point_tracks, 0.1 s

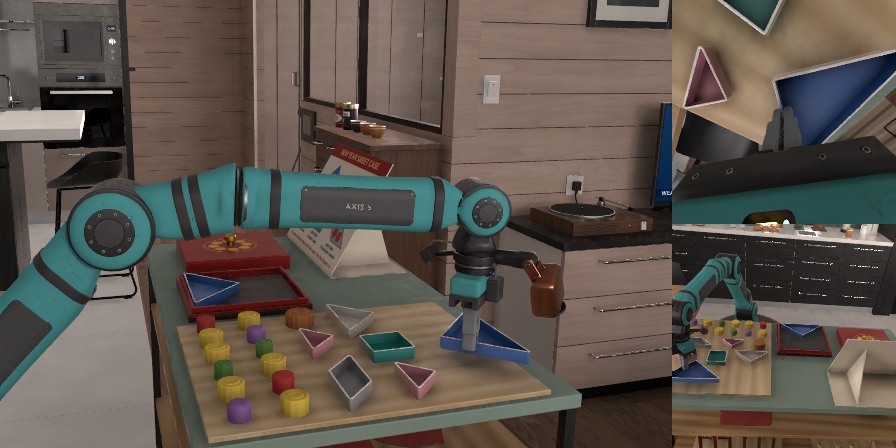R 218 191 1195, -2 97 23, 44 -20 88, 3. Camera 512, 1 -97 -23
0: (473.4, 269.6, 1.168)
1: (467.2, 342.8, 1.185)
2: (471.1, 338.0, 1.205)

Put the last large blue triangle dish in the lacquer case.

0: (443.2, 244.0, 1.206)
1: (438.8, 315.2, 1.223)
2: (440.6, 311.3, 1.242)
